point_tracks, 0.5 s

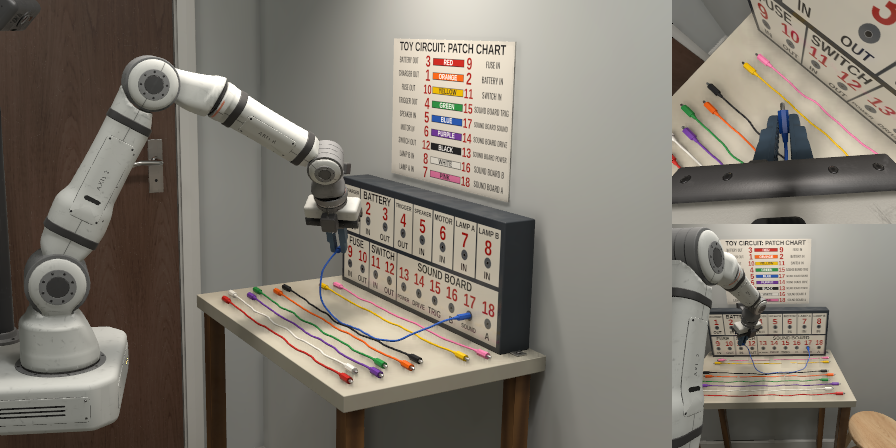R 6 46 2035, 12 75 65, 96 7 -25, 11. Base. Camera 592, 1 -98 -20
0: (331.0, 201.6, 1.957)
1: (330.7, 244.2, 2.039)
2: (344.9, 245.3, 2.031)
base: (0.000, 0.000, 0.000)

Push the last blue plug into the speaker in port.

0: (350.7, 190.5, 1.882)
1: (362.6, 236.6, 1.956)
2: (370.9, 238.0, 1.944)
